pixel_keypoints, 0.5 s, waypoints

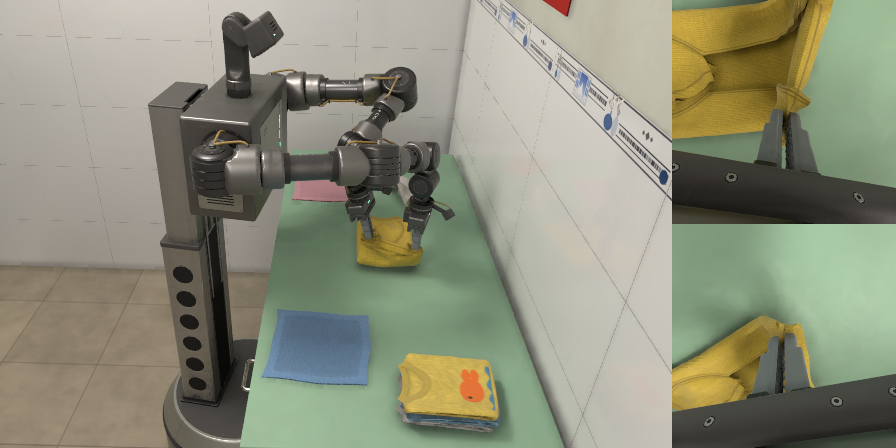R 236 60 1710, -3 85 53, -32 49 -81, 4. L 99 29 1747, 25 87 43, -32 50 -81, 6. Base. Camera 1838, 3 -85 -53

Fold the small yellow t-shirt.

R583476502580526500578530504 L523459502531514504533510500 B500500631
